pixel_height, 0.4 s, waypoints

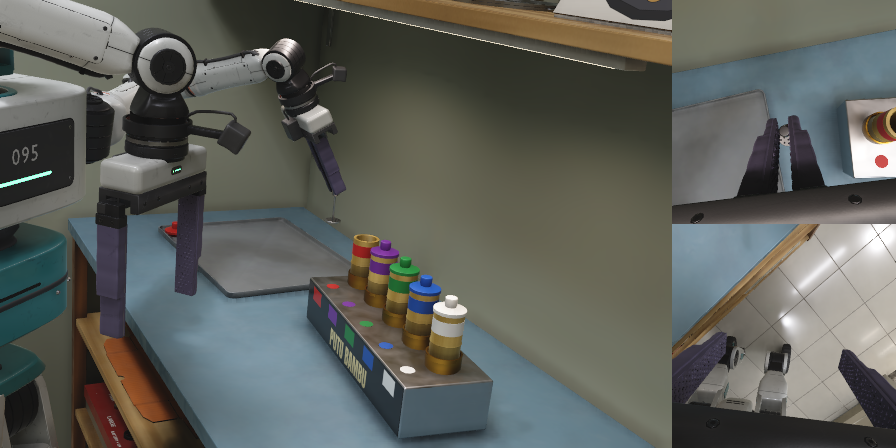R -164 376 879, 0 100 0, -38 0 -92, 128. L 38 411 1589, 43 88 20, 42 1 -91, 11. Base. Camera 637, 3 29 96, 100 -9 0

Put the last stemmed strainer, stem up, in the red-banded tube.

R151302260500500500500 L369186262500478500489 B500500500
